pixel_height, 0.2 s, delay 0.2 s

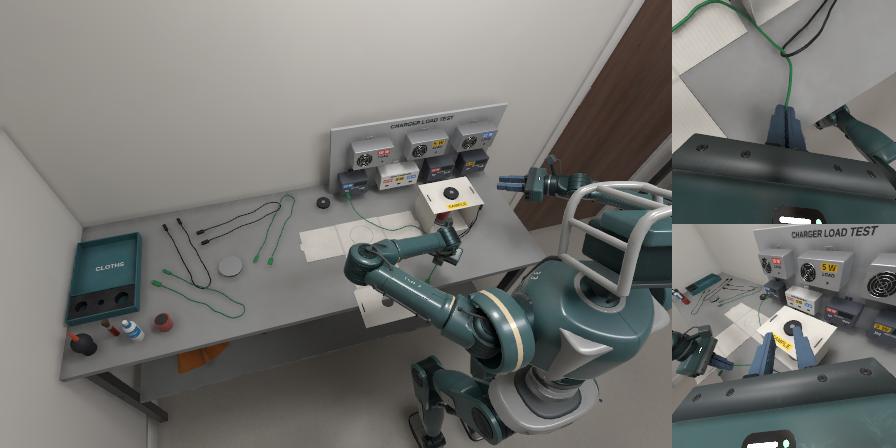R 567 862 856, -83 38 41, 44 0 90, 26. L 385 1064 692, 17 94 30, 88 -1 -48, 2. Base. Camera 1139, 3 79 62, 100 -3 0

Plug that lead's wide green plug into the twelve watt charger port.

R501182276 L437257077500502500498 B500500500
